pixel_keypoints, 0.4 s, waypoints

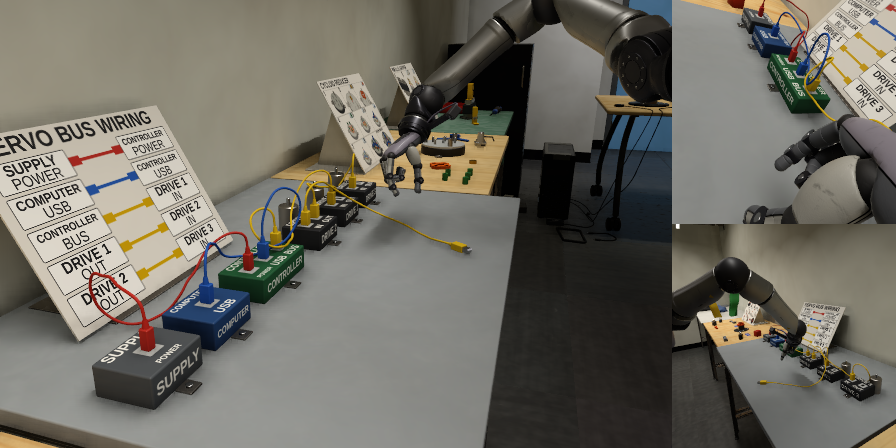R 135 -67 1094, 20 98 -10, -91 14 -40, 21, tips 13 16 104, 13 63 105, 5 37 63, -8 34 56. Base. Camera 1209, 0 -95 -31

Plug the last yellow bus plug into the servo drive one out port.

R567397540604468521587474512t500500500i500500500m500500499r500500499 B500500500
